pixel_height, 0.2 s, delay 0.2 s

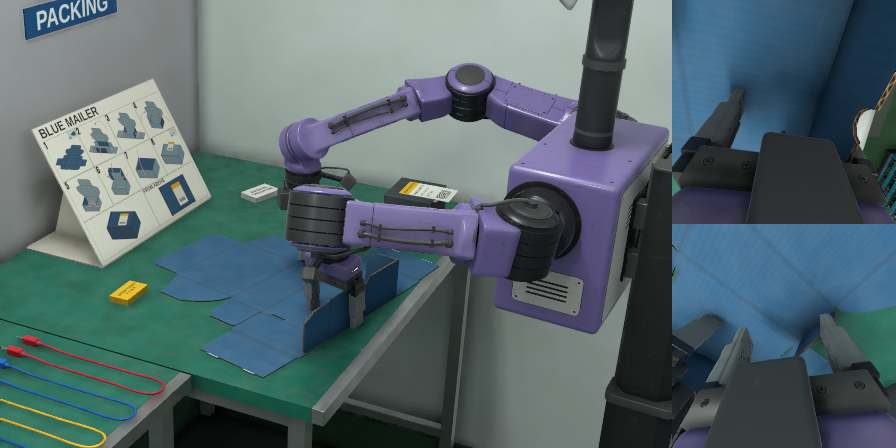R -36 847 1830, -1 100 0, -26 -1 97, 82. L 32 914 1686, 6 99 12, 80 2 -59, 89. Base. Camera 929, 2 40 92, 100 -4 0

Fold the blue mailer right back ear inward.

R306225106498458497512 L331314004498500497501
